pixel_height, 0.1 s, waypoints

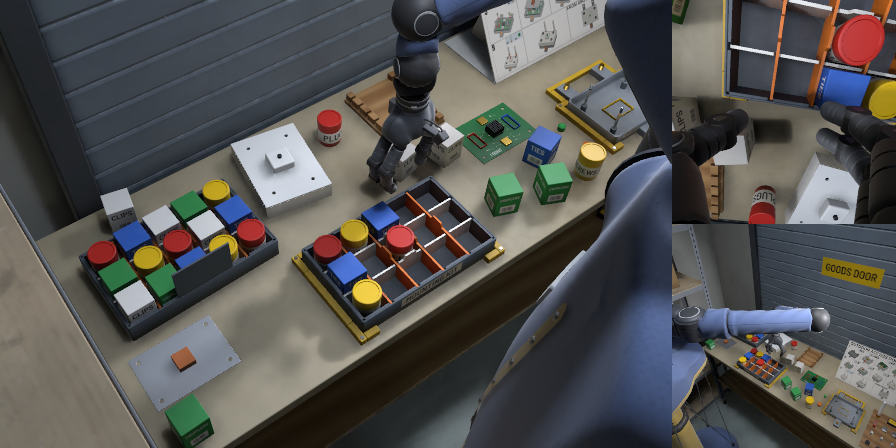R 137 1136 1011, -1 100 -1, -74 -2 -67, 72, tips 0 -48 177, 15 46 178, -15 46 178. Base. Camera 1268, 0 79 61, 100 0 0

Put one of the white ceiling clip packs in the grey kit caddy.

R402141114501500500501t500500500i500500500m500500500
